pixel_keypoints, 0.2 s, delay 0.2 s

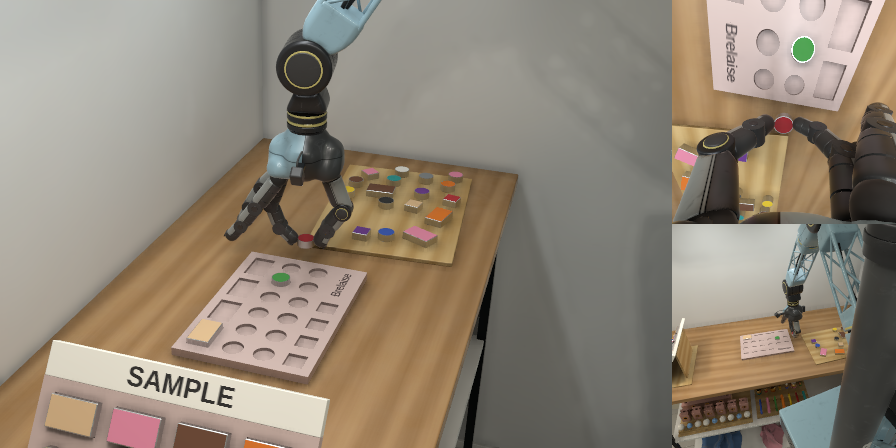R -48 14 1377, -3 89 46, -98 -10 14, 24, tips 0 -25 176, 30 111 168, 0 22 178, -30 108 168. Camera 694, 3 -89 -46

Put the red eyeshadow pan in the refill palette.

R462435445470543450452543445t500504499i500504497m500494499r500502499
